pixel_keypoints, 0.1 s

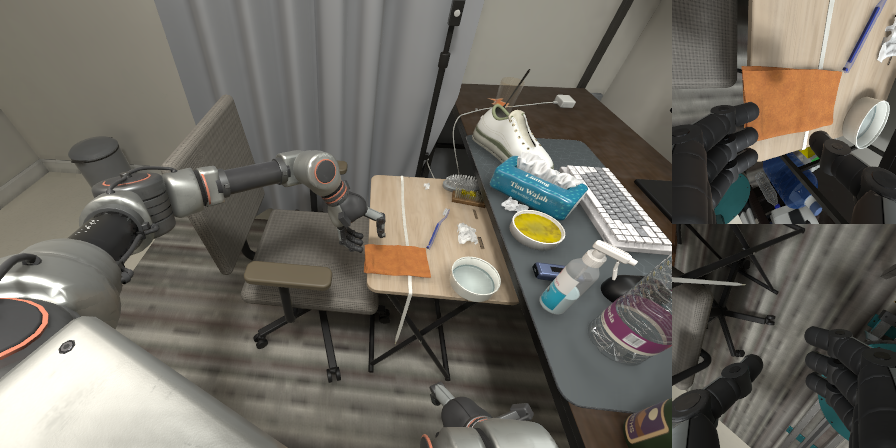R 198 348 565, -2 36 93, 40 86 -32, 36, tips 0 -28 145, 23 26 147, 0 26 147, -23 26 147. L 83 32 788, 53 63 57, 84 -35 -41, 44, tips 0 31 145, 23 -30 147, 0 -30 147, -23 -30 147. Base. Head 28 45. Camera 1312, 0 -71 -71

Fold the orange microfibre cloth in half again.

R636811500t500500500i500500500m500500500r500500500 L501492549541525531519540541t500500500i500500500r500500500 B500500500 E499500
